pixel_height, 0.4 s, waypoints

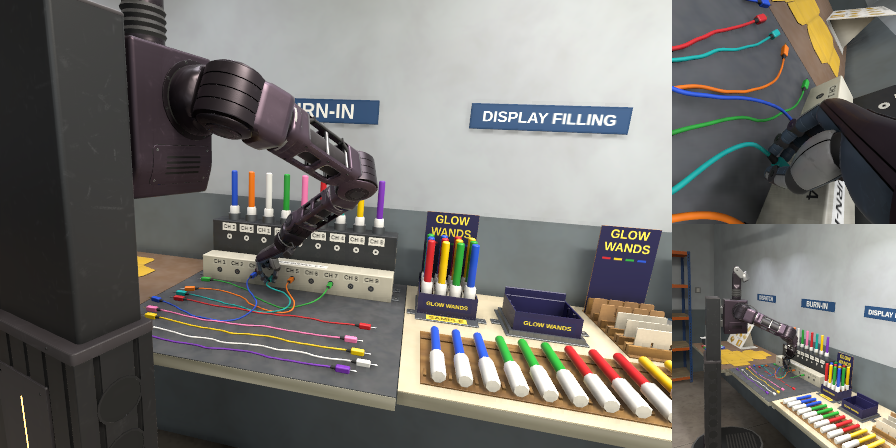R -173 382 1010, 5 97 23, -98 0 21, 10, tips 12 26 105, 20 46 105, 5 50 105, -9 34 56, -18 33 50. Base. Camera 421, 1 20 98, 100 -5 0

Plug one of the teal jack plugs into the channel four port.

R268278039500500500490t504532485i496485493m499485493r500500497l501500498 B500500500
